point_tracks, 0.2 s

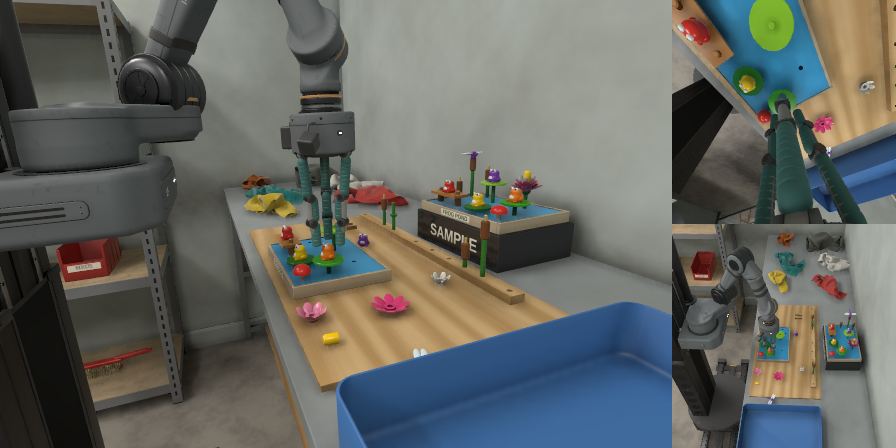R -13 19 630, 4 96 27, 85 -18 49, 29. Base. Camera 279, -5 -96 -26
0: (323.5, 162.7, 0.597)
1: (314.4, 237.2, 0.618)
2: (339.6, 231.6, 0.642)
base: (0.000, 0.000, 0.000)

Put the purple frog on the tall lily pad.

0: (330.5, 151.3, 0.623)
1: (318.7, 223.0, 0.644)
2: (347.3, 218.6, 0.666)
